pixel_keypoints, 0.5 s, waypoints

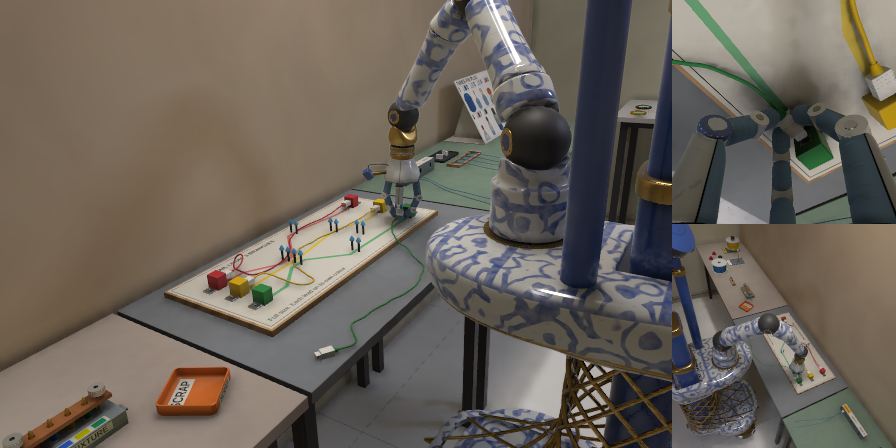R 165 -26 1417, 2 93 38, 22 -37 90, 13, tips 0 -13 145, 15 9 146, -12 4 145. Base. Camera 547, -6 -93 -37

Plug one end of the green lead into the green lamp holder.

R566415504565484509566480500t500506497i486492493m511497495 B500500500
